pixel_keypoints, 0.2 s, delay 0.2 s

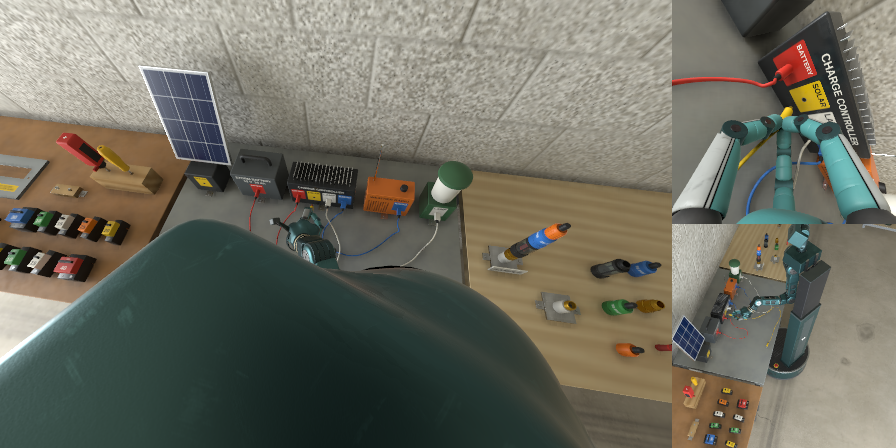R -84 -30 814, 8 -55 83, 88 -34 -32, 2, tips 0 -11 152, 5 3 150, -10 5 152. Base. Head 41 64. Camera 769, 0 -44 -90

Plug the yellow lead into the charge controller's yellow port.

R462516488472485486474483489t500504498i498499499m505497497
